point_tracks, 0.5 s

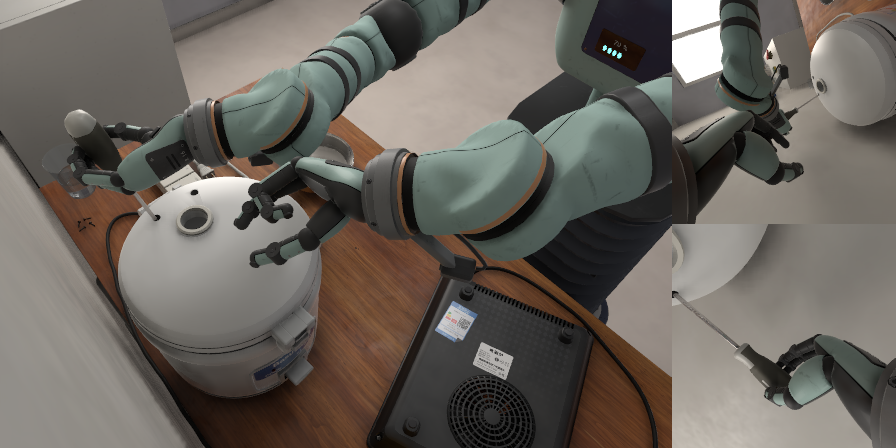R -247 -80 531, -85 -34 39, -50 76 -41, 23, tips 13 20 104, 20 55 105, 6 56 105. L -68 11 429, -81 56 16, 41 74 -54, 15, tips 13 -20 104, 13 -59 105, 5 -37 62. Camera 778, 1 -59 -80
0: (181.7, 181.5, 0.484)
1: (110.6, 131.0, 0.540)
2: (81.8, 160.2, 0.523)
3: (0.013, 0.020, 0.104)
4: (0.020, 0.055, 0.105)
5: (0.006, 0.056, 0.105)
10: (371.3, 151.5, 0.410)
11: (260.1, 252.0, 0.419)
12: (246.5, 220.2, 0.439)
13: (0.013, -0.020, 0.104)
14: (0.013, -0.059, 0.105)
15: (0.005, -0.037, 0.062)

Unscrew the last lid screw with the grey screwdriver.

0: (180.4, 189.4, 0.487)
1: (109.2, 139.4, 0.542)
2: (89.5, 158.1, 0.530)
3: (0.017, 0.038, 0.100)
4: (0.019, 0.046, 0.103)
5: (0.005, 0.048, 0.102)
10: (371.3, 150.5, 0.410)
11: (260.1, 250.8, 0.420)
12: (246.6, 219.3, 0.439)
14: (0.012, -0.059, 0.105)
15: (0.005, -0.037, 0.063)
